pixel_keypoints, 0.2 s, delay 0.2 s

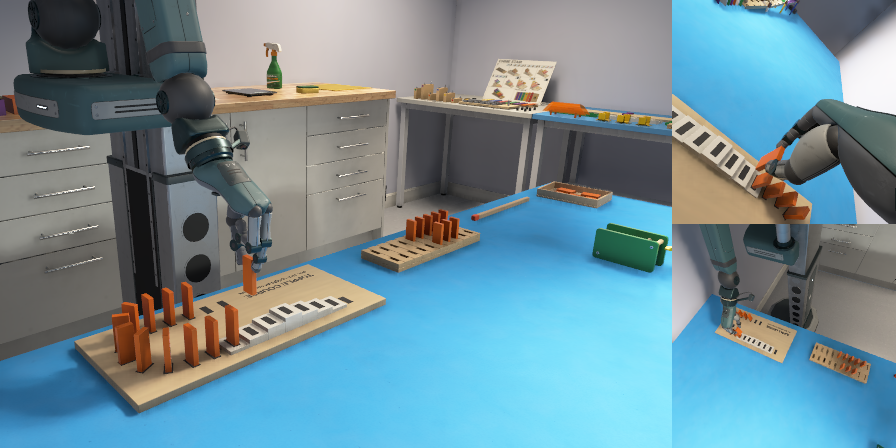R -119 48 793, 0 95 31, 69 22 -69, 9, tips 16 29 125, 15 62 126, 7 44 68. Base. Camera 433, 2 -95 -31

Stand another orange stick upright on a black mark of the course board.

R409424501409547497417553504t500506499i501494499m500500500 B514500500
